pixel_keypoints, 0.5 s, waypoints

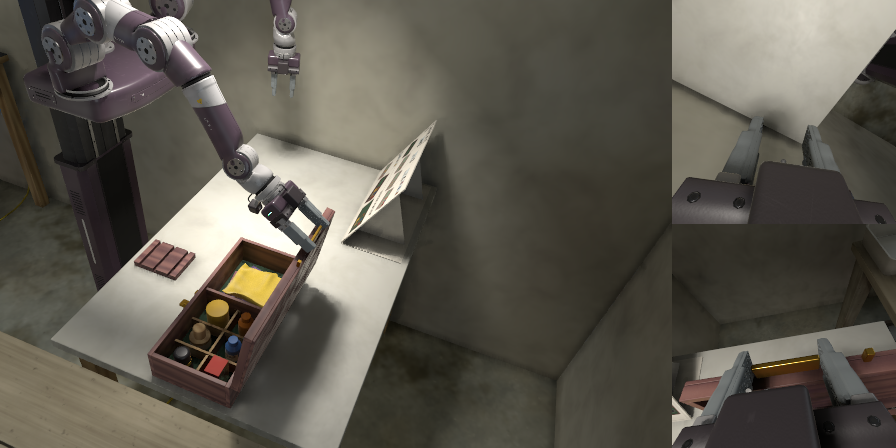R -46 23 1118, 70 68 22, -35 59 -73, 70. L -168 -420 1607, -10 75 66, -99 -9 -6, 44. Base. Camera 1060, 11 -75 -66

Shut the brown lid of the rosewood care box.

R433452501479492499464526503 L448247500436300500457303500 B500500500
